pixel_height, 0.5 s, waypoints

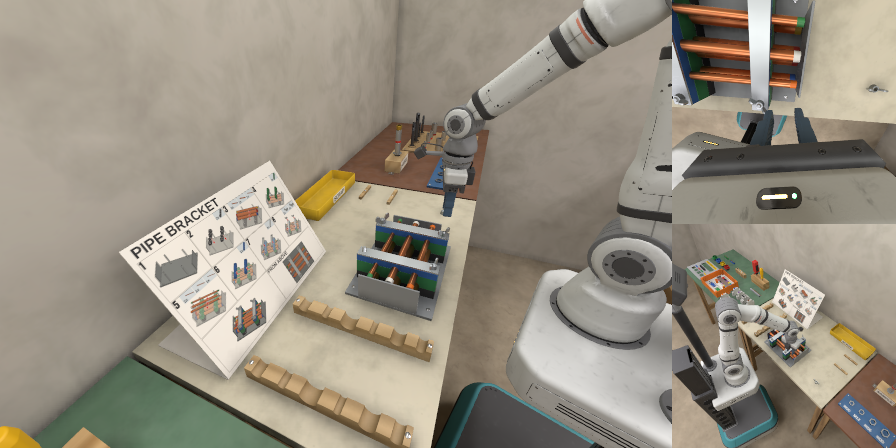R 277 412 697, -1 100 0, 26 0 96, 30. Base. Camera 558, -2 54 84, 100 4 0

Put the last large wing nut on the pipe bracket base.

R447197113500511499528 B500500500
